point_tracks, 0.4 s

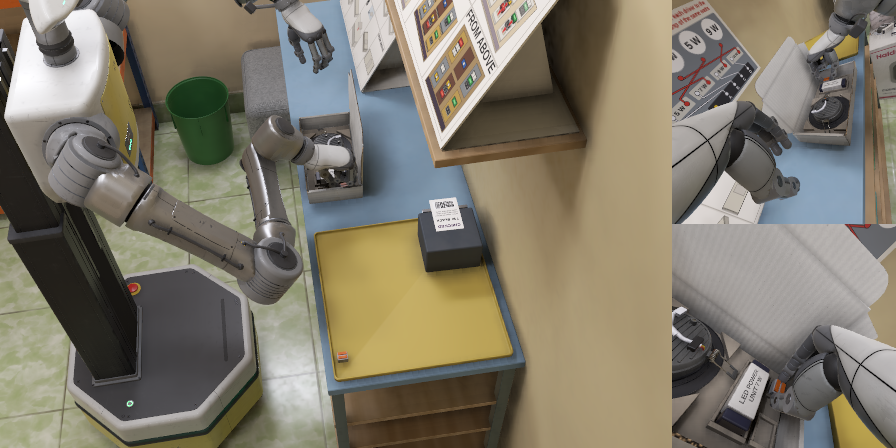R 21 -95 1823, 24 63 74, 97 -22 -13, 9, tips 16 32 135, 17 66 136, 7 48 67, -11 47 60. L -66 -408 1949, 12 68 72, -73 -43 53, 40, tips 14 -23 134, 25 -79 136, 6 -79 136, -11 -79 132. Base. Camera 2170, -6 -64 -77
0: (331.5, 147.0, 1.735)
1: (337.9, 184.1, 1.825)
2: (349.6, 181.4, 1.822)
3: (0.016, 0.032, 0.135)
4: (0.017, 0.066, 0.136)
5: (0.007, 0.048, 0.067)
6: (-0.011, 0.047, 0.060)
10: (301.6, 20.4, 1.862)
11: (300.6, 58.0, 1.964)
12: (317.4, 65.6, 1.933)
13: (0.014, -0.023, 0.134)
14: (0.025, -0.079, 0.136)
15: (0.006, -0.079, 0.136)
16: (-0.011, -0.079, 0.132)
base: (0.000, 0.000, 0.000)

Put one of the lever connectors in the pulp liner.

0: (331.1, 146.8, 1.733)
1: (336.9, 184.0, 1.824)
2: (349.9, 181.0, 1.820)
3: (0.015, 0.030, 0.134)
4: (0.016, 0.069, 0.136)
5: (0.007, 0.048, 0.068)
10: (301.6, 20.5, 1.862)
11: (300.6, 58.0, 1.965)
12: (317.5, 65.6, 1.933)
15: (0.007, -0.078, 0.135)
